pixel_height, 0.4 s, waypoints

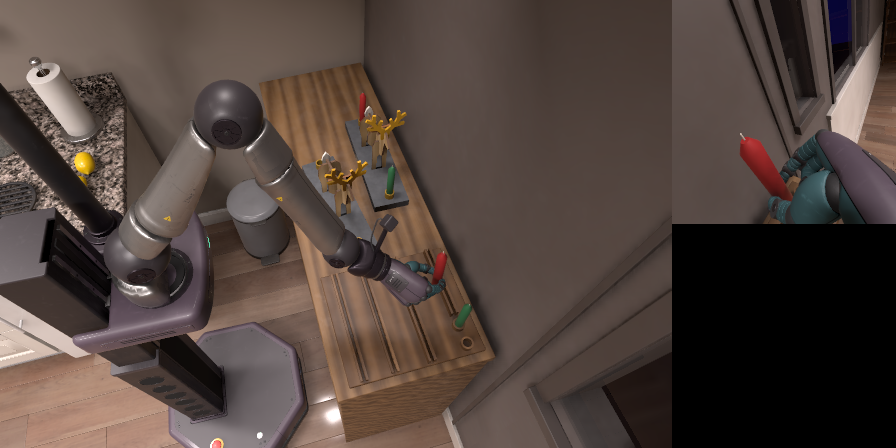R 185 880 424, 68 62 40, 50 0 -86, 8, tips 15 29 124, 16 60 125, 7 44 63, -10 42 56, -22 41 51. Base. Camera 1142, -3 84 54, 100 4 0

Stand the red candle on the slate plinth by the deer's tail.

R390218347500491500492t502519494i503482493m500500500r500500500l501500501 B500500500
